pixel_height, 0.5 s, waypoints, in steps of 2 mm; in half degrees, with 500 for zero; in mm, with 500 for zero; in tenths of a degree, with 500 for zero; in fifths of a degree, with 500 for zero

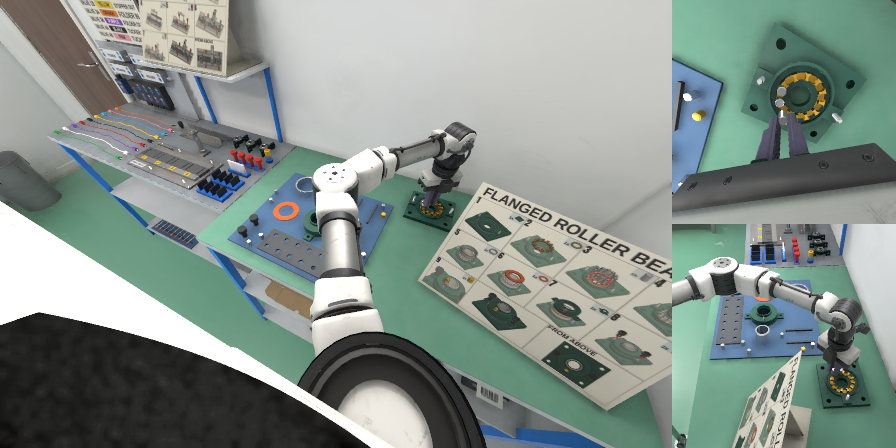R 310 520 533, 0 100 0, 97 0 23, 12. Base. Head 26 50. Camera 1439, 0 77 64, 100 0 0

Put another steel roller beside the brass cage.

R428203456500500500496 B500500500 E499500
